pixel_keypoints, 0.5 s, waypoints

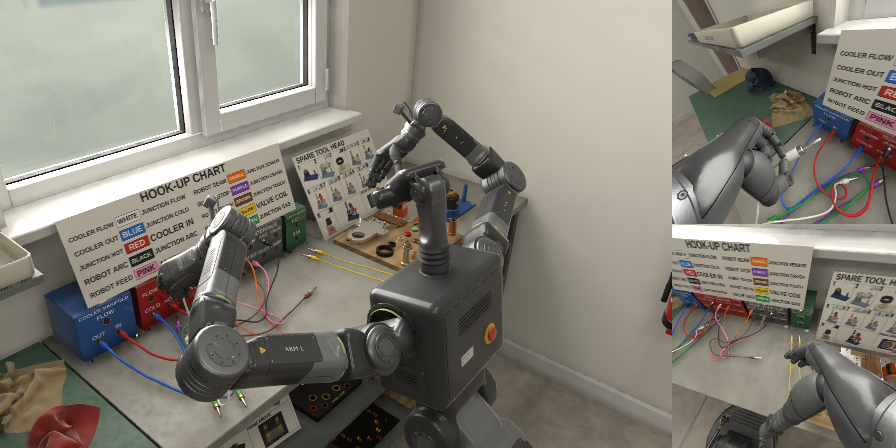R 134 -119 1597, -16 97 -16, -71 0 70, 96, tips 15 -12 123, 21 106 124, 4 106 125, -13 107 122, -28 104 102. L -338 142 1242, -18 64 75, 91 -18 38, 0, tips 17 -38 106, 19 -53 108, 6 -45 62, -10 -43 56, -22 -41 51. Base. Camera 974, 2 -88 -47

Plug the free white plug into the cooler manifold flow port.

R553374500t500500500 L297591531303642521293648518t504474481i506525479m500501501r500500500l500499500 B500500500
